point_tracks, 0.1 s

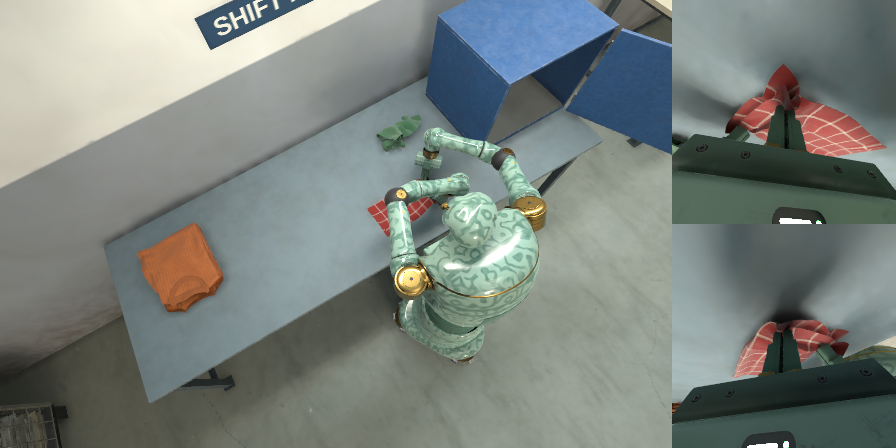R 403 -209 1686, -7 76 65, 94 27 -22, 2. L 435 -124 1651, -26 16 95, -52 81 -27, 2. Base. Camera 1547, -11 -38 -92
0: (428.8, 154.8, 1.608)
1: (420.3, 177.1, 1.688)
2: (425.0, 178.2, 1.683)
10: (446.0, 188.9, 1.537)
11: (430.4, 197.4, 1.648)
12: (432.6, 193.5, 1.654)
base: (0.000, 0.000, 0.000)

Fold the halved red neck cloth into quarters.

0: (428.4, 152.6, 1.588)
1: (420.1, 175.3, 1.668)
2: (424.4, 176.4, 1.663)
10: (446.0, 186.8, 1.515)
11: (430.3, 195.4, 1.627)
12: (432.3, 191.9, 1.632)
